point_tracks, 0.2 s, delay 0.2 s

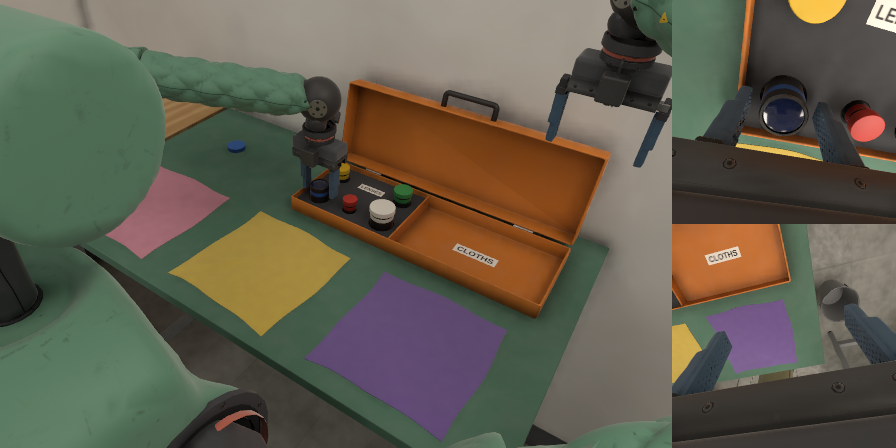R 368 -114 745, -1 78 63, 82 37 -44, 110. L -35 -82 1157, -1 78 63, 82 36 -44, 60. Camera 714, 1 -78 -63
0: (624.4, 60.5, 0.670)
1: (548.5, 129.6, 0.774)
2: (643.5, 157.0, 0.716)
10: (318.6, 138.1, 1.082)
11: (334.0, 192.1, 1.140)
12: (304.5, 180.0, 1.175)

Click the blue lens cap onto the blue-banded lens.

0: (624.3, 60.5, 0.670)
1: (548.4, 129.5, 0.774)
2: (643.4, 156.9, 0.717)
10: (317.1, 124.7, 1.064)
11: (332.9, 180.1, 1.122)
12: (303.0, 168.2, 1.157)
